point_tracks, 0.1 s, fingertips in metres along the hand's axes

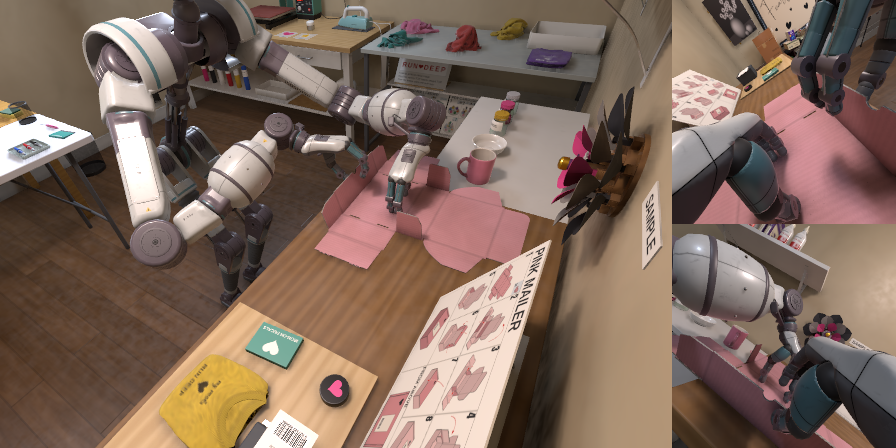R 55 -151 1083, 56 72 42, 77 -27 -58, 40, tips 21 28 153, 30 88 154, 6 88 154. L 190 -72 1075, 6 75 66, 45 -61 65, 68, tips 21 -13 153, 30 -102 154, 6 -102 154. Base. Camera 698, -6 -74 -67
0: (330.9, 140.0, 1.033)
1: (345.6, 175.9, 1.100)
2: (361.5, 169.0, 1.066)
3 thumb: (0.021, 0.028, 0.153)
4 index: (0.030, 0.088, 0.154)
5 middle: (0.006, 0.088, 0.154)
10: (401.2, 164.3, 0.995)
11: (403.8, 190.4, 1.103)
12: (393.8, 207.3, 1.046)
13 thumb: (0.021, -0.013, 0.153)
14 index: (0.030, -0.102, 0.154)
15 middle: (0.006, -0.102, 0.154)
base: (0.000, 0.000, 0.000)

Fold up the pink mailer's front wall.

0: (339.2, 142.7, 1.021)
1: (356.9, 177.5, 1.082)
2: (368.9, 171.9, 1.056)
3 thumb: (0.022, 0.035, 0.152)
10: (401.2, 168.2, 1.003)
11: (403.7, 193.6, 1.112)
12: (393.9, 210.7, 1.055)
13 thumb: (0.023, -0.015, 0.153)
14 index: (0.029, -0.104, 0.155)
